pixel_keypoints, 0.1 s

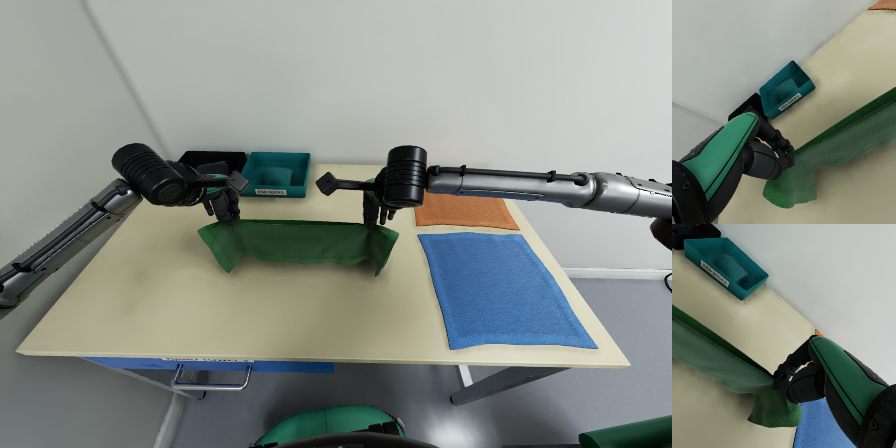R 74 -7 525, 0 67 74, 1 -74 67, 0, tips 16 36 125, 22 50 126, 6 50 126, -12 47 122, -27 49 109. L -227 -15 528, -2 65 76, -1 76 -65, 2, tips 15 -36 125, 22 -52 126, 5 -53 126, -13 -48 121, -28 -49 109. Base. Head -8 42. Camera 1330, 1 -68 -73

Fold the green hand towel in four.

R538428558532498546531488545t505543476i497475487m499488493r500500500l500501500 L382422556399491549401484540t507457476i496526487m500514492r500500500l500499500 B500500500
